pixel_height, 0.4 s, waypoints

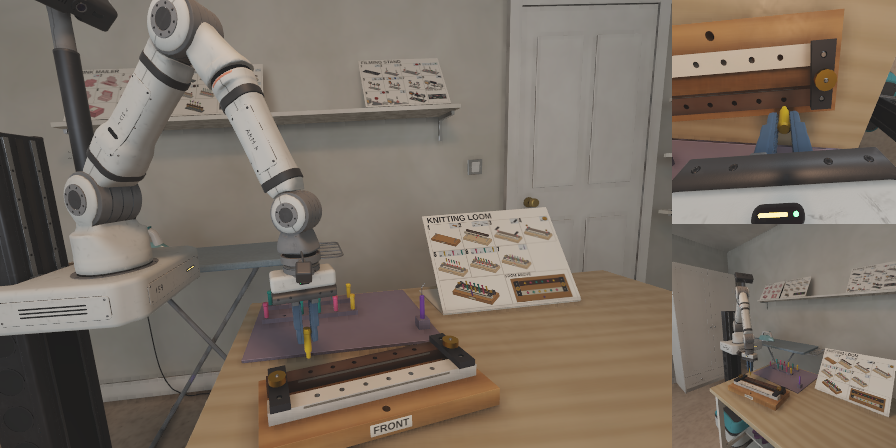R -70 278 517, 0 100 0, -97 0 -25, 14. Base. Camera 406, -1 15 99, 100 6 0

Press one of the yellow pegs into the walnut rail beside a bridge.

R307338122500500500486 B501500500
